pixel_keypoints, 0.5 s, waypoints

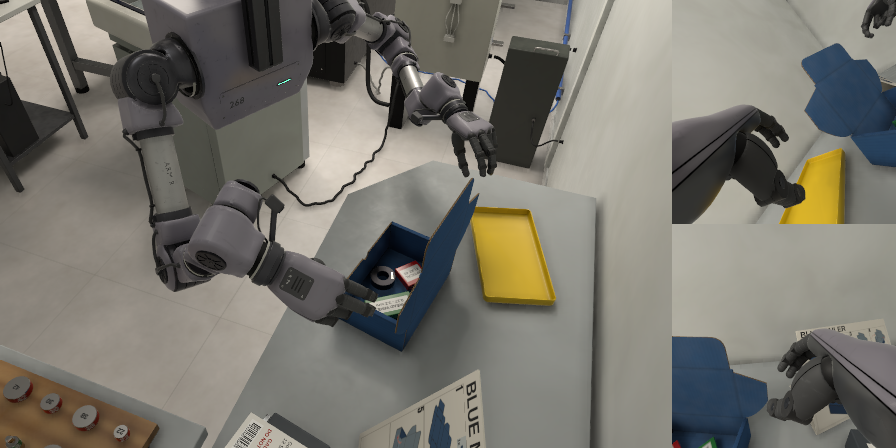R 29 106 788, 56 31 77, 69 34 -64, 40, tips 15 20 125, 23 74 125, 5 74 125, -11 40 66, -27 37 60. L 313 -120 1149, 24 96 13, -30 -5 95, 64, tips 15 -7 124, 24 -86 125, 5 -86 125, -11 -40 66, -27 -37 60. Base. Camera 1695, 1 -70 -71

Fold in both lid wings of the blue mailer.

R556541499570520507605538521t499500499i500500500m500500499r500501500l500500500 L626340500626420503649418497t500500500i500500500m500500500r500500500l500500500 B500500500
